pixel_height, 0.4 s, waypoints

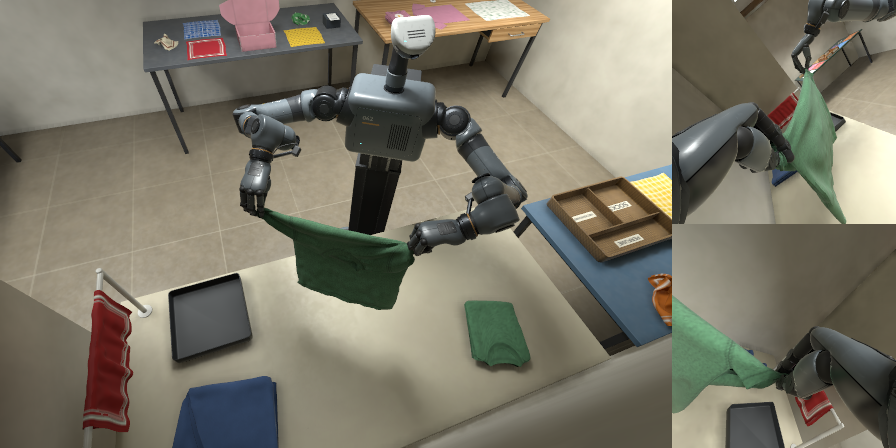R -185 738 575, -8 94 -33, -19 -34 -92, 0, tips 14 39 124, 24 50 125, 6 50 126, -13 48 121. L 230 736 461, -34 94 -4, 93 34 11, 0, tips 6 -54 116, 23 -35 115, 6 -46 64, -14 -43 56. Base. Camera 1252, 3 81 59, 100 -4 0

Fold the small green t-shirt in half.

R258213509501500500500t510541477i498475487m500485491r500500500 L411251511501500500500t515481490i499513490m500501500r500500500 B500500500
